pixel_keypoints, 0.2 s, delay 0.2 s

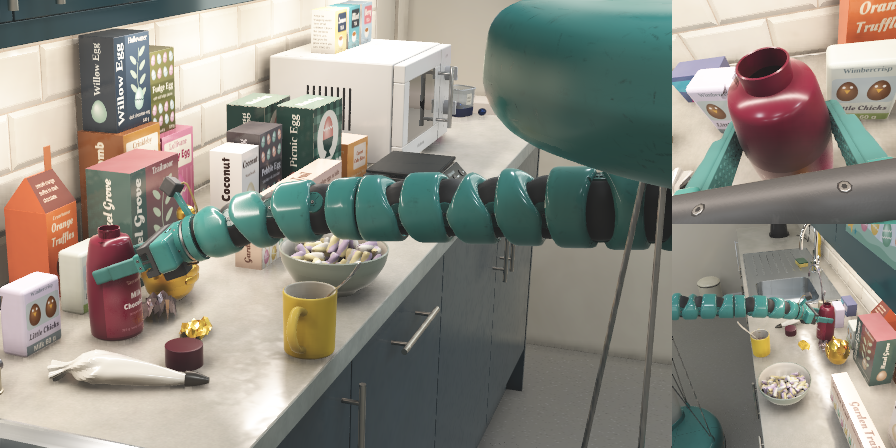R -335 64 1628, -91 30 28, 18 -30 94, 72. Camera 642, 2 -96 -29

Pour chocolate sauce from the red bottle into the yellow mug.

R347526500267576501288548498
